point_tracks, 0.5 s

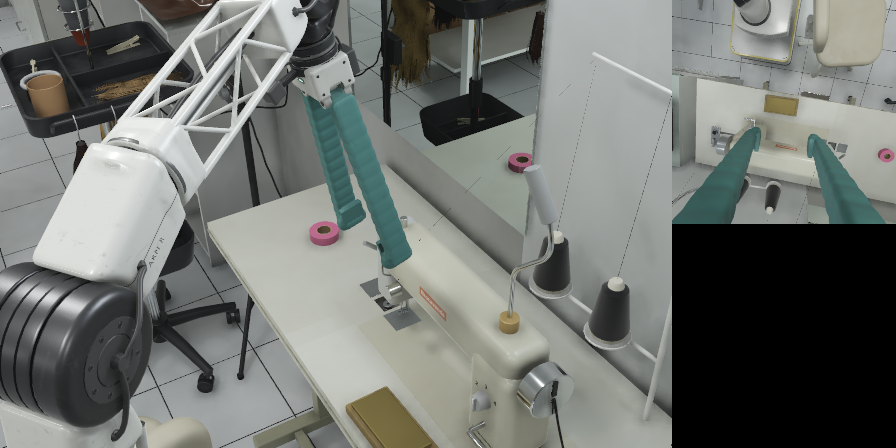R 54 12 1249, 27 75 61, -50 -43 75, 104. Camera 1155, -6 -81 -59
0: (350.5, 168.5, 1.176)
1: (393.1, 249.5, 1.202)
2: (349.7, 213.4, 1.295)

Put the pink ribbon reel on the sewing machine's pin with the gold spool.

0: (318.5, 146.9, 1.284)
1: (365.9, 216.4, 1.313)
2: (326.7, 186.5, 1.406)
